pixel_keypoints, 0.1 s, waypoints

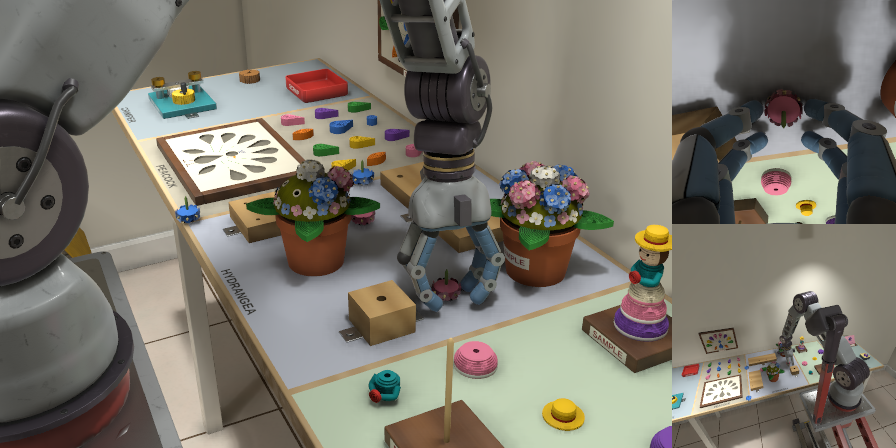R 142 81 1008, 7 93 36, 97 -14 19, 39, tips 18 -27 147, 18 27 147, -18 26 146, -18 -26 147. Base. Camera 585, -4 -87 -48

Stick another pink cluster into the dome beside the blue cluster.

R614450490586585504633573505t500500500i500501500r500500500 B500500500
